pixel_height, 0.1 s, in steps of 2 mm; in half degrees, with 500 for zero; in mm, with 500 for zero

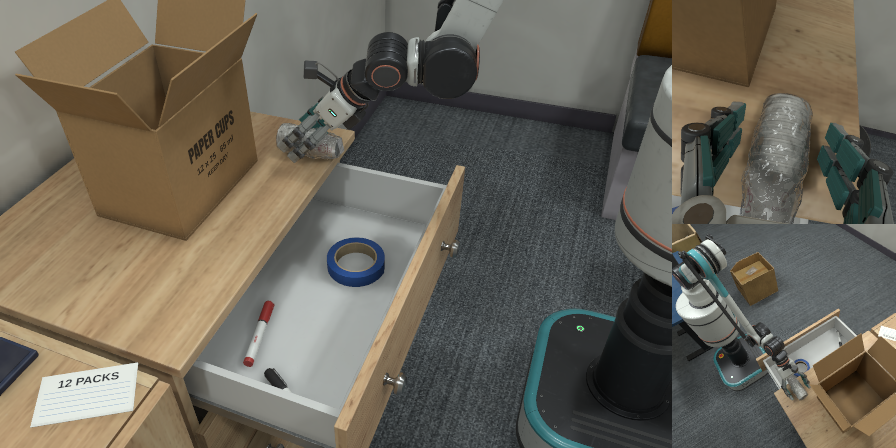R -96 641 1012, -64 72 27, 39 0 92, 88. Camera 1538, -3 65 76, 100 4 0

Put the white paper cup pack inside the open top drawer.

R301135449500500500500
